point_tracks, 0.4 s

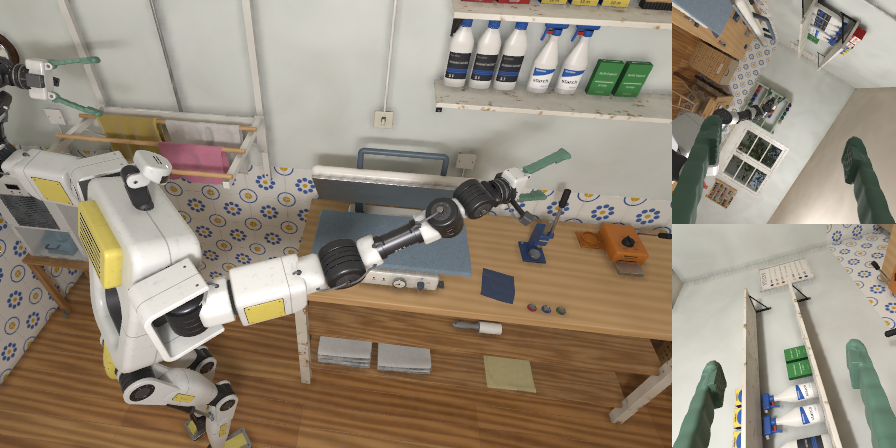R 556 -125 1084, 91 -26 32, -6 68 73, 124. L -649 -369 1133, 99 11 13, 15 -91 -39, 124. Camera 2213, 1 -72 -69
0: (514.1, 185.6, 1.046)
1: (562.9, 152.4, 1.031)
2: (538.5, 194.9, 1.137)
10: (47.3, 79.4, 1.118)
11: (93.1, 58.0, 1.105)
12: (96.7, 113.2, 1.161)

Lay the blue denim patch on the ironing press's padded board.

0: (505.5, 198.5, 1.100)
1: (544.9, 170.2, 1.123)
2: (529.1, 219.0, 1.183)
10: (47.5, 79.5, 1.119)
11: (93.3, 58.1, 1.106)
12: (96.9, 113.3, 1.162)
